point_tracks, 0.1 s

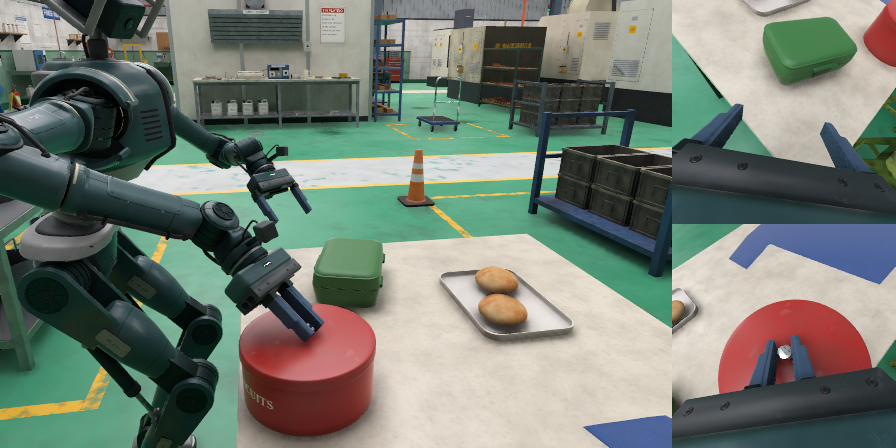R -39 149 688, 70 70 -13, -46 30 -84, 19. L -114 -27 1188, 55 80 -24, -66 25 -70, 104. Camera 488, 0 -94 -34
0: (252.2, 266.7, 0.704)
1: (315.1, 319.0, 0.705)
2: (301.4, 332.1, 0.672)
10: (264.8, 175.3, 1.217)
11: (270.9, 218.4, 1.145)
12: (307.1, 206.7, 1.232)

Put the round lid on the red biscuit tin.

0: (251.9, 268.6, 0.703)
1: (311.7, 324.1, 0.695)
2: (304.8, 330.8, 0.679)
10: (264.8, 175.5, 1.217)
11: (270.9, 218.6, 1.145)
12: (307.1, 206.9, 1.232)
